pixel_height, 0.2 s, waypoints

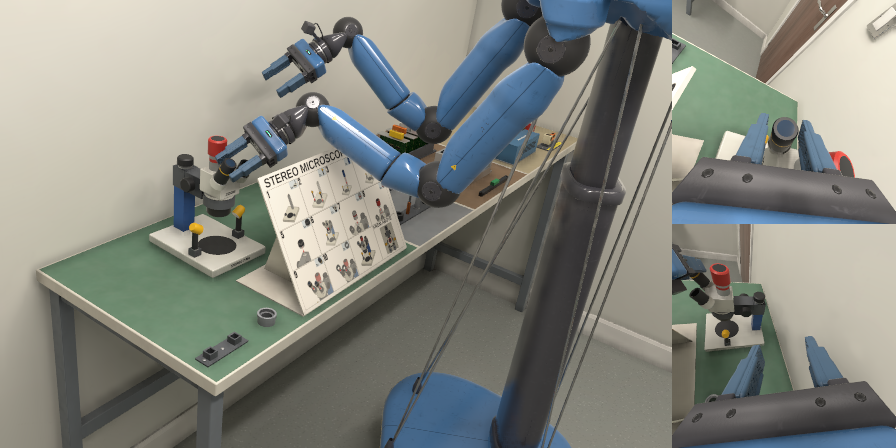R -94 508 1717, -75 55 -36, -63 -41 66, 55. L -161 607 1398, -74 51 -44, -67 -50 55, 43. Base. Camera 857, 5 46 89, 99 -11 0

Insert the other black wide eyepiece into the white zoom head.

R274082349 L235161261 B500500500
